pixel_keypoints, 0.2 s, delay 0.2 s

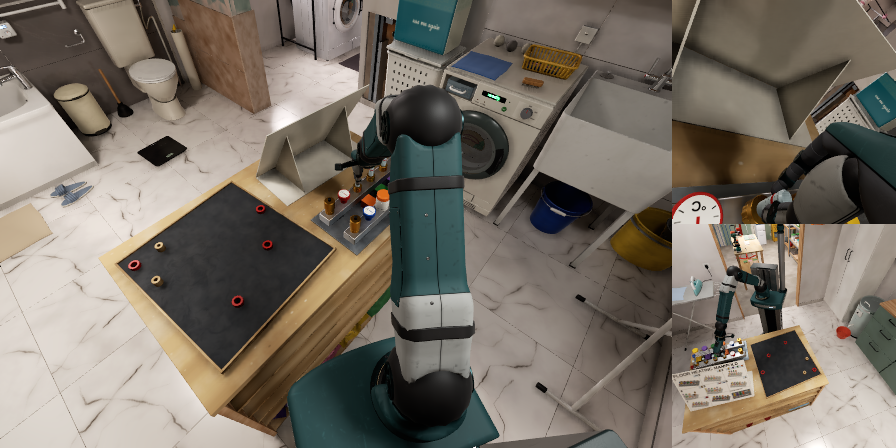R 68 -147 974, 0 62 79, -7 -79 61, 2, tips 14 35 125, 17 58 125, 7 45 69. Base. Head -18 52. Camera 778, 0 -62 -79

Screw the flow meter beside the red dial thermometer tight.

R523386500521436497520426503t502495500i498507500m500500499
